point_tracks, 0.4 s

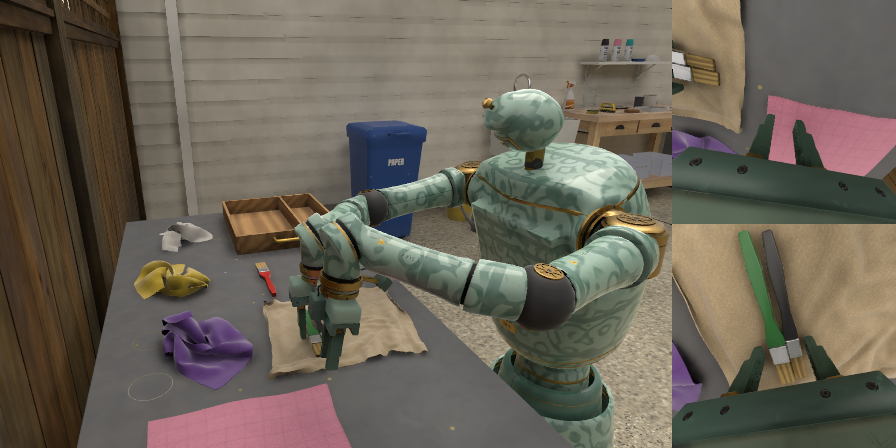R -37 221 990, 1 95 33, 97 -9 24, 54. L -11 225 804, -13 95 29, 26 31 -91, 26. Base. Camera 563, 0 -94 -33
0: (316.3, 276.8, 0.951)
1: (300.0, 331.5, 0.982)
2: (334.5, 326.5, 0.999)
10: (338.0, 291.4, 0.770)
11: (331.9, 363.5, 0.783)
12: (325.3, 348.1, 0.826)
base: (0.000, 0.000, 0.000)

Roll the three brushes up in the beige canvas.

0: (311.7, 260.8, 0.960)
1: (295.7, 315.4, 0.991)
2: (329.9, 310.5, 1.009)
10: (338.0, 291.3, 0.770)
11: (332.0, 363.4, 0.783)
12: (325.3, 348.0, 0.825)
